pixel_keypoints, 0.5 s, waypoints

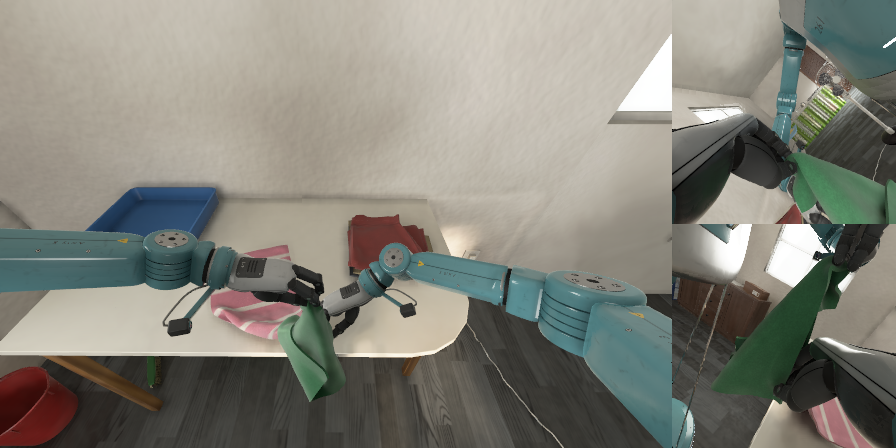R -8 247 567, -22 89 40, -96 -12 -24, 0, tips 15 45 121, 21 55 125, 4 54 123. L -46 131 435, 57 55 62, -82 37 43, 1, tips 17 -41 123, 21 -57 126, 3 -57 125. Base. Head 0 42. Camera 711, 0 -74 -67

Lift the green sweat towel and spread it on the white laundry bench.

R529611432514663469505659475t505529483i498476488m501493497 L416567495466615493473611498t503467481i499527487m502512494 B500500500
